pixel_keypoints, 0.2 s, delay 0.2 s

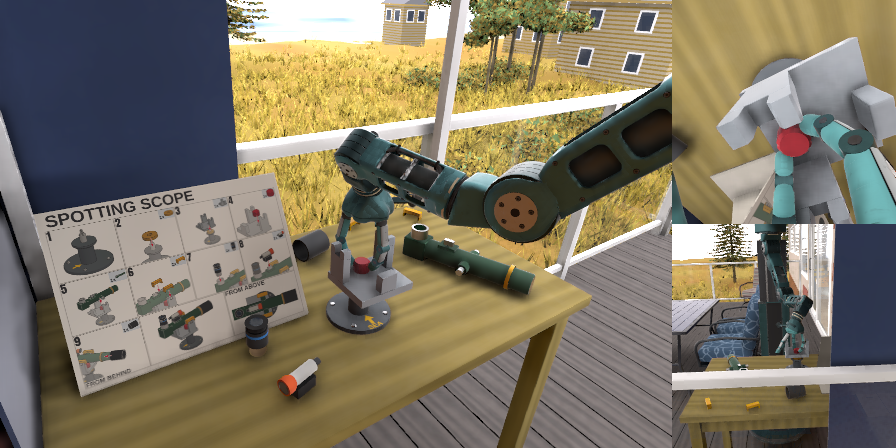R 56 63 874, -4 89 46, -38 41 -83, 93, tips 0 -113 136, 22 13 157, -23 13 157. Base. Camera 589, 4 -89 -46

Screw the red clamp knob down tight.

R532466501538532492516565511t500501501i486492495m514492496 B500500500
